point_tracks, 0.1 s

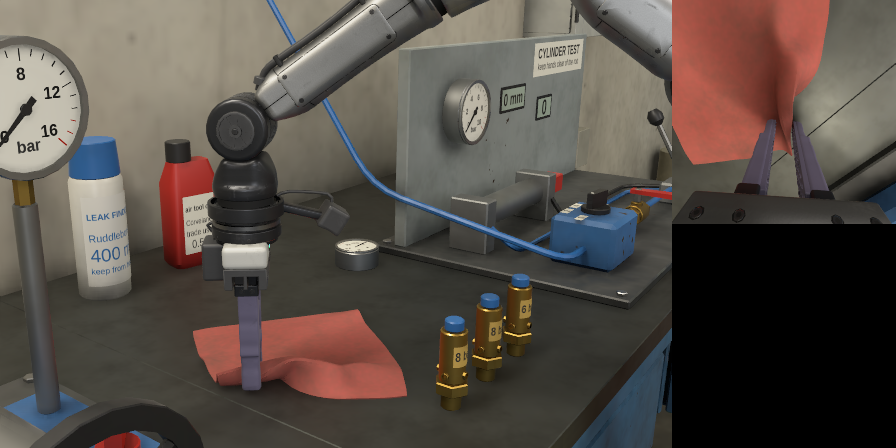R -82 142 740, 0 96 28, 4 28 -96, 20. Camera 361, 0 -96 -28
0: (246.8, 252.0, 0.706)
1: (252.5, 359.1, 0.760)
2: (250.0, 378.2, 0.721)

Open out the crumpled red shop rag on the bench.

0: (247.0, 251.9, 0.707)
1: (252.2, 361.2, 0.755)
2: (250.3, 375.5, 0.726)
